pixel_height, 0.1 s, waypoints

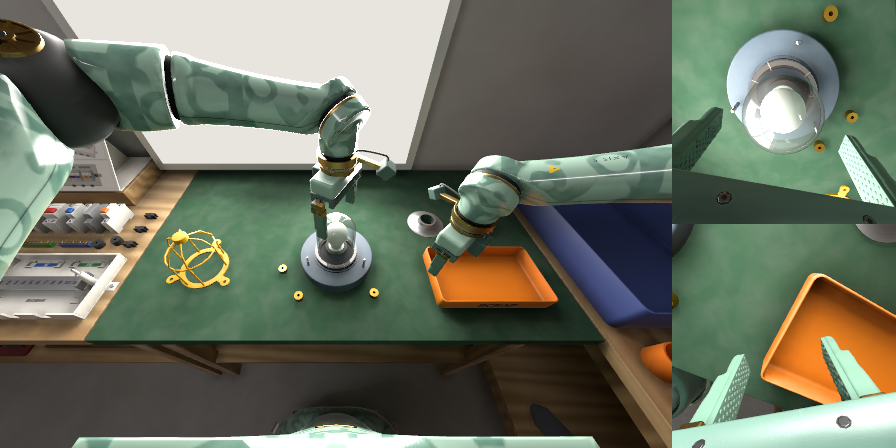R 239 425 267, 1 100 1, 76 -2 65, 68. L 2 348 332, 0 100 0, -50 0 -87, 110. Base. Head 0 49. Camera 527, 0 75 66, 100 0 0

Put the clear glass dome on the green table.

R443259102501499501500 L335221155500498500500 B500500500 E499500
